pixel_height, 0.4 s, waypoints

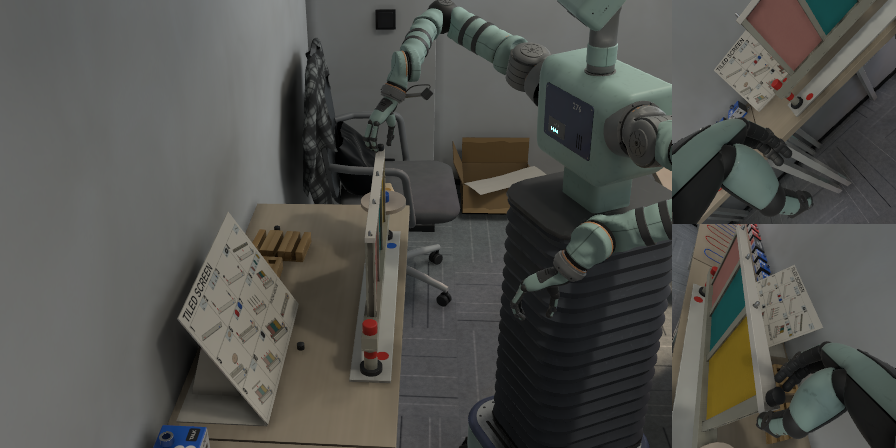R 80 814 1835, 1 100 0, -77 0 -63, 35, tips 13 16 105, 19 63 105, 5 63 105. L 355 945 1282, 1 100 0, 100 -1 -5, 41, tips 13 -13 105, 18 -66 106, 4 -66 105. Base. Camera 1146, -2 49 87, 100 4 0

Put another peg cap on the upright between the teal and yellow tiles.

R378135355500501501501t500500500i500499500m500500500 L534312201500500500499t500500500i500499500m500499500 B500500500
